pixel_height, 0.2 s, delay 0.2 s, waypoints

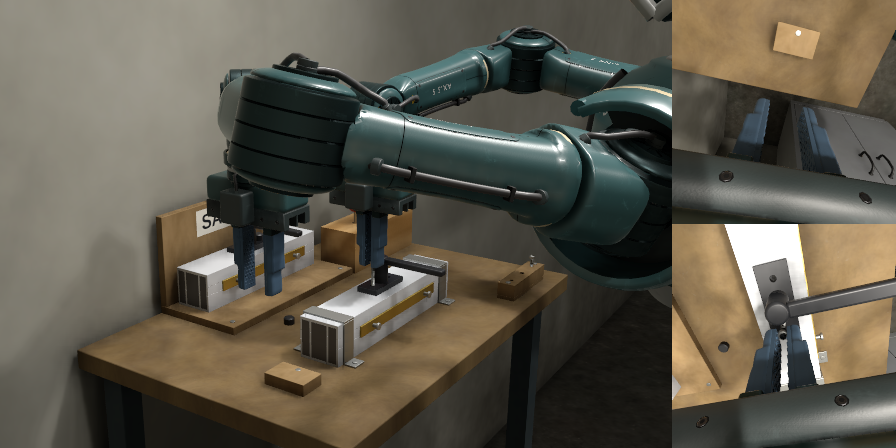R 50 387 1121, 0 100 0, 83 0 -56, 8. L -86 346 918, 1 100 0, 82 -1 -57, 28. Base. Camera 497, 0 29 96, 100 0 0

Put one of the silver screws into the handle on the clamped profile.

R371259104500500500492 L259280151500499501500 B500500500
